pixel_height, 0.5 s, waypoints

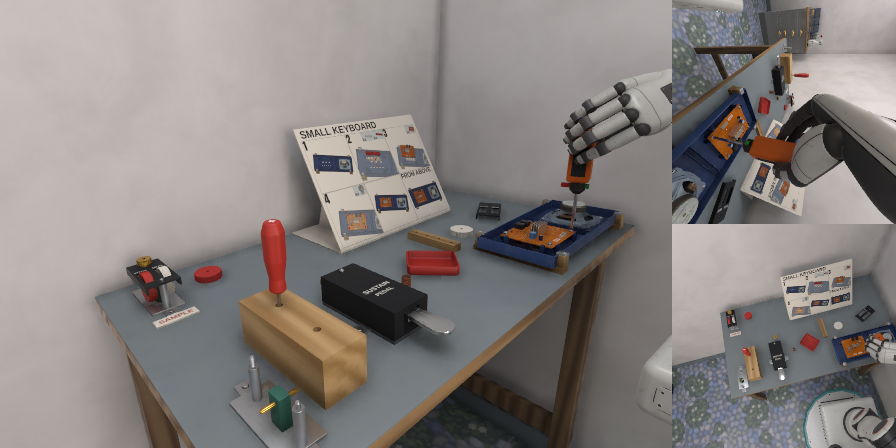R 502 158 830, -52 62 59, -75 -2 -66, 36, tips 13 33 177, 30 88 176, 6 92 176, -17 93 172, -39 99 155. Camera 364, -1 33 94, 100 4 0

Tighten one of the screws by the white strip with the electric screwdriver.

R587150210500476499485t505536490i499489497m500495499r501492498l500500500
